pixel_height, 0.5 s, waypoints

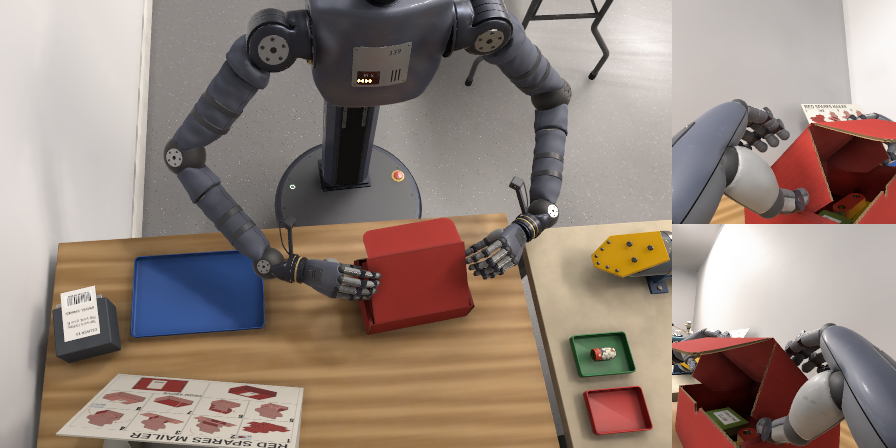R 115 1256 445, 91 40 8, 38 -77 -51, 70, tips 15 5 124, 21 89 126, 4 90 125, -13 89 122, -27 90 109. L 353 1245 485, -86 39 -32, 12 77 62, 58, tips 15 -10 125, 21 -83 125, 4 -83 125, -12 -83 122, -28 -86 109. Base. Camera 1383, 3 91 41, 100 -4 0

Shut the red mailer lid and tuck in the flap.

R362272122500500500511t500492500i501503500m500501500r500502500l500503500 L489249195539452518501t500501500i500500500m500500500r500500500l500500500 B500500500
